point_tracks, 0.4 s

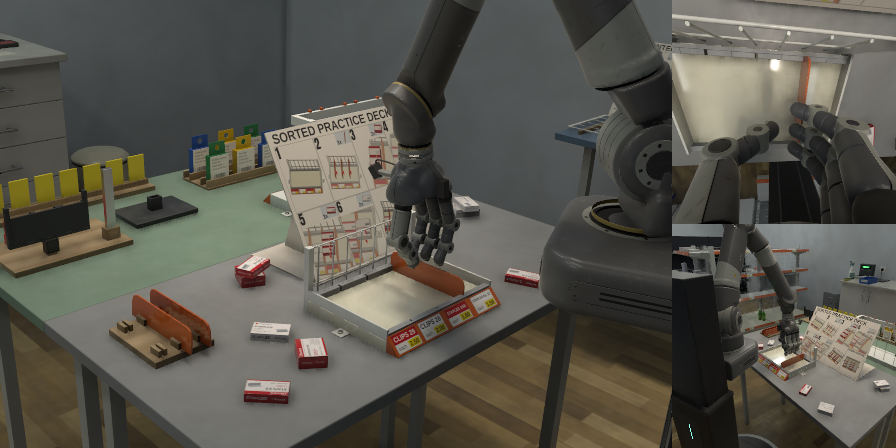R 148 50 1442, 8 91 41, 71 -34 61, 12, tips 0 -19 175, 30 16 178, 0 17 178, -30 17 178. Base. Camera 680, 3 -93 -37
0: (416.1, 188.5, 1.392)
1: (412.6, 254.5, 1.432)
2: (424.4, 247.9, 1.451)
3: (0.000, -0.019, 0.175)
4: (0.030, 0.016, 0.178)
5: (0.000, 0.017, 0.178)
6: (-0.030, 0.017, 0.178)
base: (0.000, 0.000, 0.000)

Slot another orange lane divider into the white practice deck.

0: (369.2, 203.4, 1.316)
1: (366.1, 272.6, 1.356)
2: (379.2, 265.6, 1.376)
3: (0.000, -0.018, 0.175)
4: (0.030, 0.017, 0.177)
